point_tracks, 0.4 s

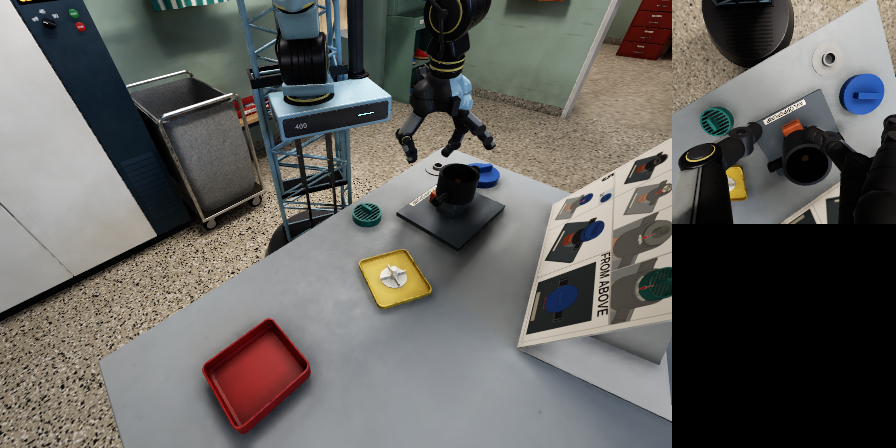R 215 -167 707, 7 66 74, 98 -19 8, 59, tips 0 -42 176, 30 125 157, 0 40 178, -30 124 157. Camera 505, -6 -74 -67
0: (438.6, 99.5, 0.618)
1: (412.5, 152.9, 0.704)
2: (445.4, 147.1, 0.710)
3: (0.000, -0.042, 0.176)
4: (0.030, 0.125, 0.157)
5: (0.000, 0.040, 0.178)
6: (-0.030, 0.124, 0.157)

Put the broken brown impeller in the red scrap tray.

0: (428.8, 98.7, 0.567)
1: (401.4, 157.1, 0.651)
2: (440.3, 155.9, 0.645)
